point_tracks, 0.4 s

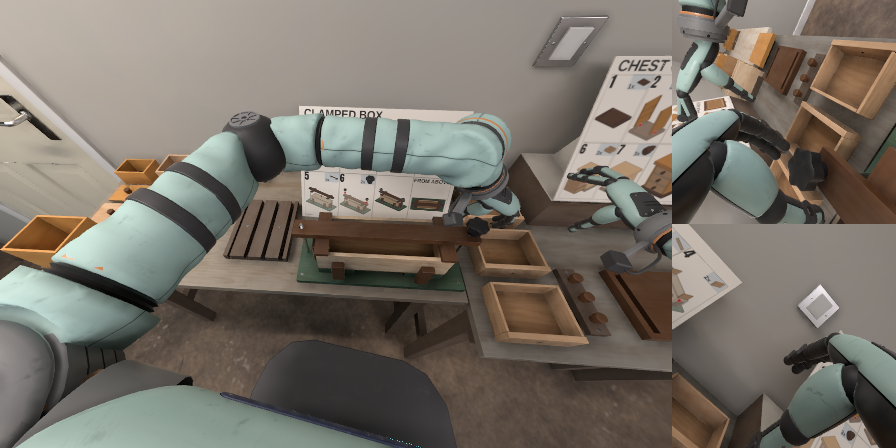R 451 -42 422, 6 0 100, 4 -100 0, 81, tips 13 -10 103, 18 89 104, 3 90 105. L 278 -8 438, 7 34 94, -98 -14 13, 58, tips 13 -4 105, 17 -74 106, 3 -75 106. Base. Head 12 48. Camera 549, -3 -58 -81
0: (663.8, 191.9, 0.302)
1: (573.2, 227.6, 0.422)
2: (575.3, 174.3, 0.422)
3: (0.013, -0.010, 0.103)
4: (0.018, 0.089, 0.104)
5: (0.003, 0.090, 0.105)
10: (520.1, 189.0, 0.326)
11: (456.2, 216.1, 0.443)
12: (498.6, 221.6, 0.433)
13: (0.013, -0.004, 0.105)
14: (0.017, -0.074, 0.106)
15: (0.003, -0.075, 0.106)
base: (0.000, 0.000, 0.000)
head: (0.210, 0.838)

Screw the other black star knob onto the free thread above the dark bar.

0: (662.7, 191.3, 0.303)
1: (572.5, 227.3, 0.422)
2: (574.6, 174.0, 0.422)
10: (455.1, 168.3, 0.342)
11: (408.4, 201.4, 0.457)
12: (447.7, 203.1, 0.452)
